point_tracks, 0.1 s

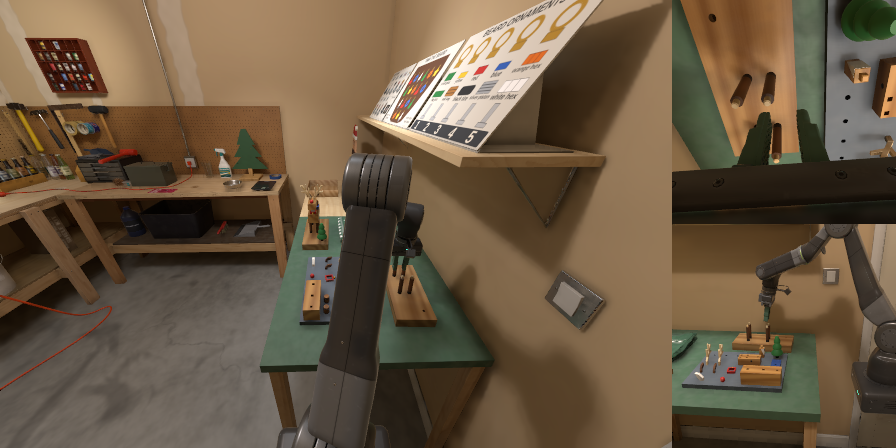R 231 155 820, 0 81 58, -100 0 1, 24. Base. Camera 693, 0 -88 -47
0: (404.0, 240.2, 0.750)
1: (404.2, 265.5, 0.820)
2: (392.2, 265.4, 0.820)
base: (0.000, 0.000, 0.000)

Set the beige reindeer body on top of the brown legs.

0: (390.9, 236.2, 0.741)
1: (397.9, 262.7, 0.808)
2: (374.6, 262.7, 0.808)
